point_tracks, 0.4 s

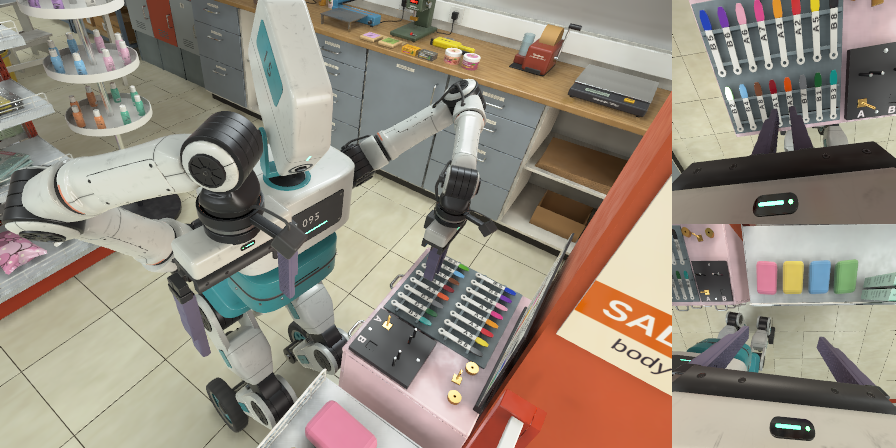R -121 123 568, -6 74 67, -72 44 -54, 128. L 229 112 989, -6 75 66, -60 50 -62, 20. Base. Camera 785, 6 -74 -67
0: (237.1, 252.2, 0.487)
1: (288.3, 285.2, 0.608)
2: (197.4, 345.5, 0.528)
10: (443.2, 233.1, 0.910)
11: (427.5, 274.9, 0.977)
12: (435.2, 265.3, 1.002)
base: (0.000, 0.000, 0.000)

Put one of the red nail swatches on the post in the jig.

0: (237.1, 252.5, 0.487)
1: (288.2, 285.5, 0.608)
2: (197.3, 345.8, 0.527)
10: (444.2, 237.6, 0.933)
11: (429.0, 277.8, 1.001)
12: (436.5, 268.2, 1.025)
